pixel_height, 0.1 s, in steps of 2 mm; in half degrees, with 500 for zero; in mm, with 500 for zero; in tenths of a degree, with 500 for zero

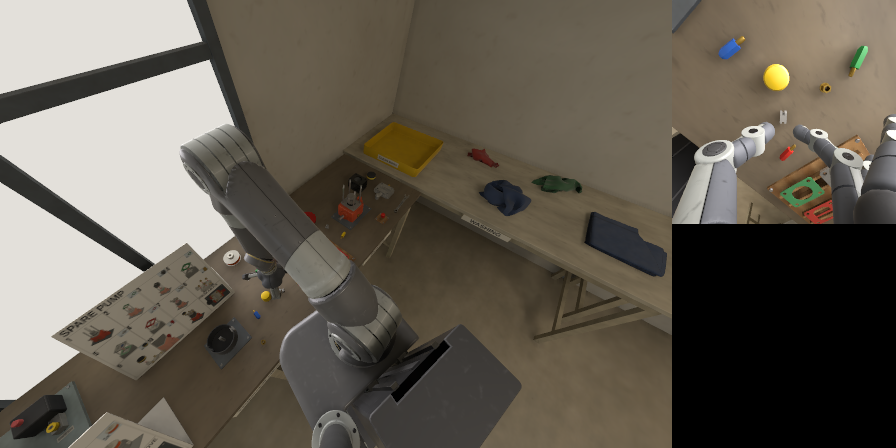R -241 908 359, -1 100 3, -17 -3 99, 24, tips 0 -25 176, 30 125 157, 0 23 178, -30 123 159. Base. Camera 1785, 0 80 60, 100 0 0

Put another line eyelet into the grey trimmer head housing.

R279285429500500499500t500500500i500500500m500500500r500503497 B500500500
